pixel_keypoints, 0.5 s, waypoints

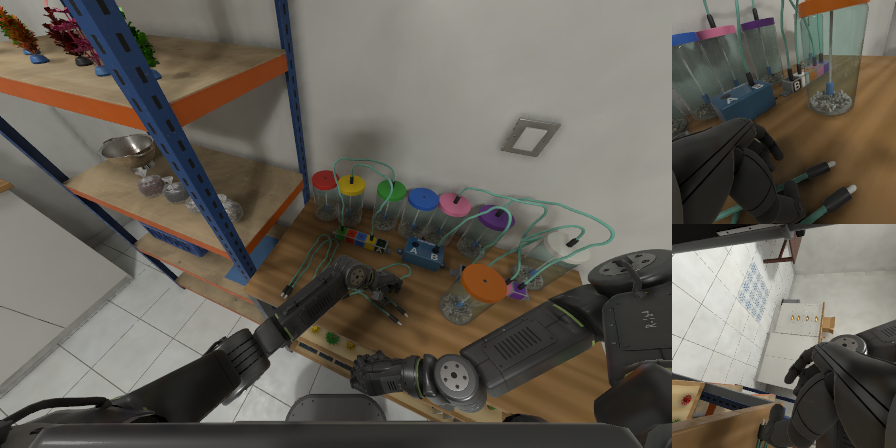R 61 307 502, -36 -1 93, -87 38 -33, 16, tips 14 19 90, 14 59 91, 6 36 62, -8 34 55, -18 33 50. L 167 219 662, 33 85 42, -74 50 -44, 16, tips 14 -19 90, 14 -59 92, 5 -36 62, -9 -33 55, -18 -33 49. Base. Head 0 49. Camera 672, 0 -66 -75

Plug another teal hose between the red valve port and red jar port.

R558762500533695502518711498t499500500m500500500r500500500l500500500 L550579511554625525559616520t500495500i501506500m500500501r500500500l501500499 B500500500 E501500
